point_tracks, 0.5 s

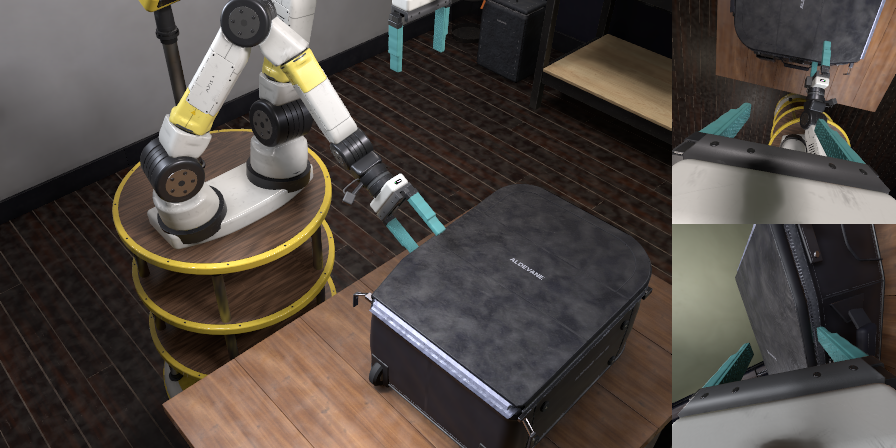R 194 34 1525, 61 77 -17, -29 42 86, 110. L 167 -345 1442, 3 74 67, -77 44 -45, 110. Camera 1333, -4 -74 -67
0: (390.4, 196.2, 1.545)
1: (437.7, 226.4, 1.469)
2: (413.4, 250.6, 1.581)
10: (419.7, -2.9, 1.361)
11: (393.5, 64.3, 1.413)
12: (439.6, 42.9, 1.471)

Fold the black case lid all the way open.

0: (385.3, 193.9, 1.534)
1: (433.0, 219.7, 1.450)
2: (415.4, 246.3, 1.563)
10: (419.8, -2.7, 1.361)
11: (393.6, 64.5, 1.412)
12: (439.7, 43.0, 1.471)
